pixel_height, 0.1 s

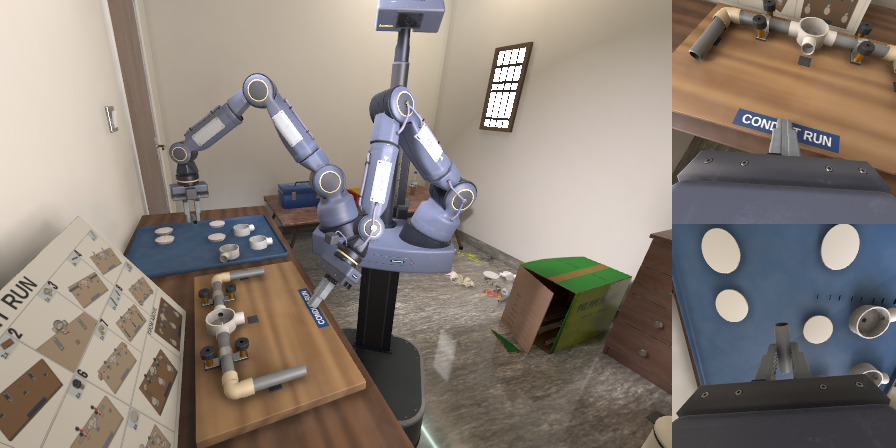R -479 379 981, 0 100 0, 84 0 54, 19. L -35 442 613, -57 72 -39, -57 -1 82, 0. Base. Camera 478, 1 36 93, 100 -4 0

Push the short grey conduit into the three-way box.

R197221100500483500481 L317306017504500494501 B500500500
